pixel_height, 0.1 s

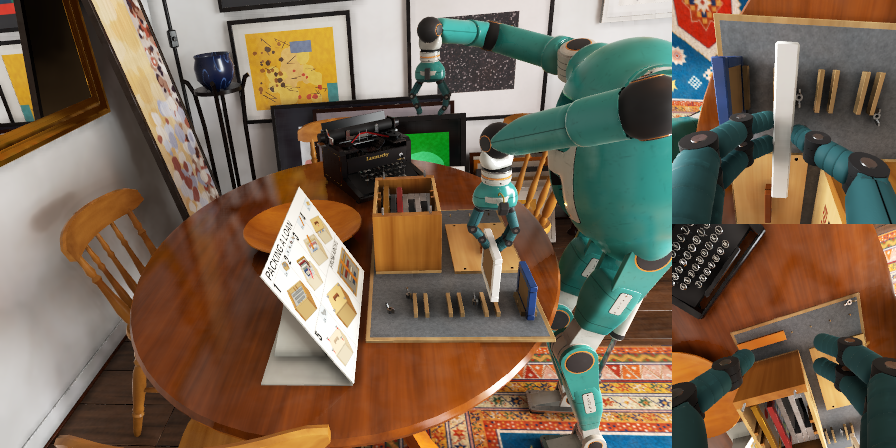R 260 397 1546, 1 100 1, 94 0 -35, 50, tips 0 -34 145, 12 33 147, -12 33 147. L 297 555 962, 0 100 0, -99 0 10, 10, tips 0 13 144, 12 -14 146, -12 -14 146. Base. Camera 736, -4 44 89, 100 9 0

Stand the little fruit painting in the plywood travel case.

R429109339500500500499t500499500i500500500m500500500 L487216235500500500490t500480490i500517493m500516493 B500500500
